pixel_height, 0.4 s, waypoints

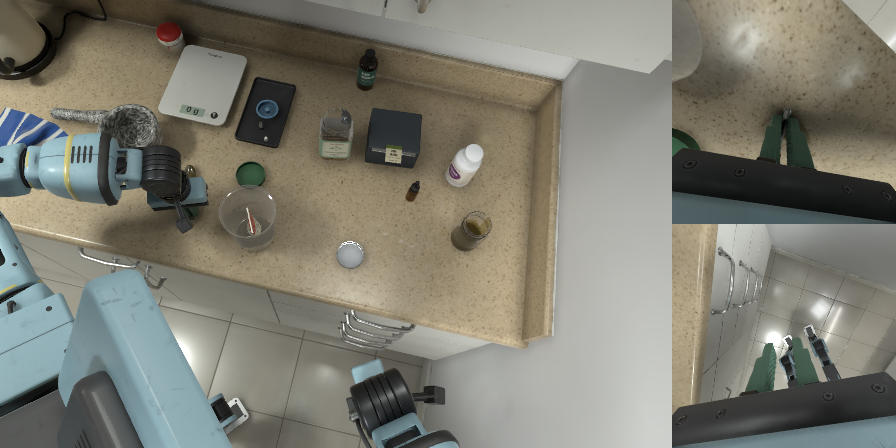R 109 834 1, 6 100 3, 31 1 -95, 22. L -276 946 394, 0 100 4, -99 1 -14, 8. Base. Camera 962, 5 93 36, 100 -5 0

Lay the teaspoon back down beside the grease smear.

R371397128 L190210014502500501497 B500500500
